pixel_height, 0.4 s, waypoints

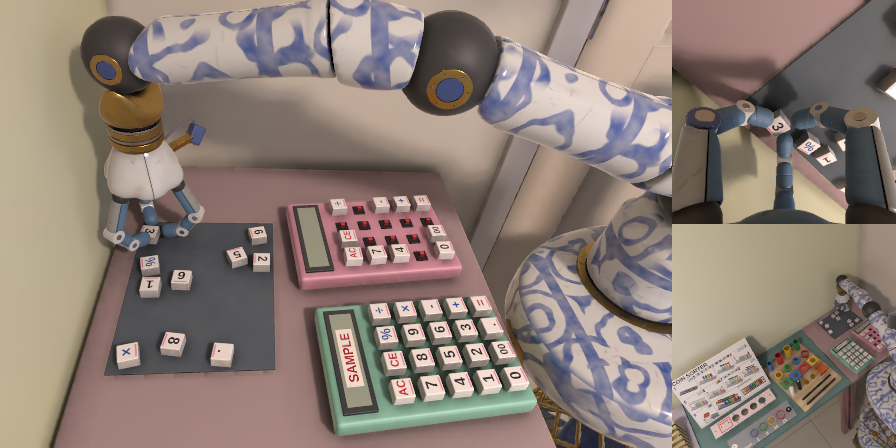R -191 487 492, 1 100 1, 47 0 -88, 22, tips 0 -20 132, 15 9 131, -17 11 133. Base. Camera 505, 7 67 74, 99 -11 0

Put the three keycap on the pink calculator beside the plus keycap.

R164210059500520500497t500501499i500500500m501498499 B500500500
